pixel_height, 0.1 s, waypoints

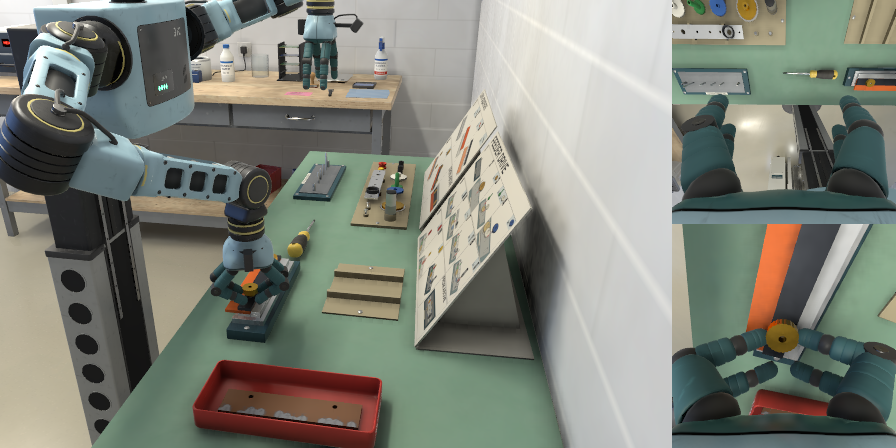R -146 533 837, 0 100 0, 99 0 16, 22, tips 19 -20 109, 19 18 109, -19 14 107, -19 -14 106. L -33 222 1274, 0 100 0, -18 0 -98, 112, tips 19 66 131, 19 -66 131, -19 -66 131, -19 66 131. Base. Camera 577, 0 41 91, 100 0 0

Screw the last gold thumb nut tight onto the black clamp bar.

R242300045500599500485t500504498i500493496m500499500r500499500 L320077354 B500500500
